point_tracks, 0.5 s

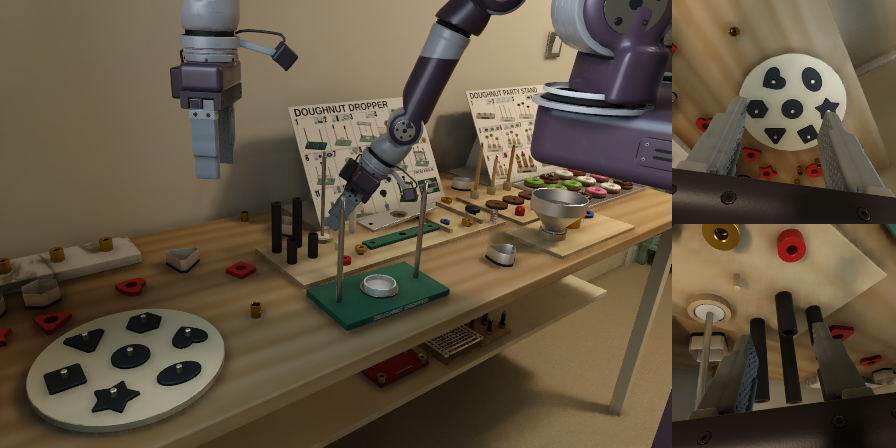R -1 -14 1024, -57 73 37, -12 38 -92, 47. L -153 -81 659, -4 92 38, -7 38 -92, 61. Base. Camera 480, 3 -92 -38
0: (370.2, 169.4, 0.979)
1: (336.3, 210.1, 1.055)
2: (332.1, 222.4, 0.993)
10: (210.5, 62.0, 0.613)
11: (205.6, 168.8, 0.621)
12: (223.7, 151.9, 0.696)
base: (0.000, 0.000, 0.000)

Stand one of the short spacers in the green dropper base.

0: (355.5, 188.8, 0.995)
1: (322.8, 228.3, 1.066)
2: (318.6, 239.6, 1.013)
10: (210.3, 62.1, 0.613)
11: (205.5, 168.9, 0.622)
12: (223.6, 152.0, 0.696)
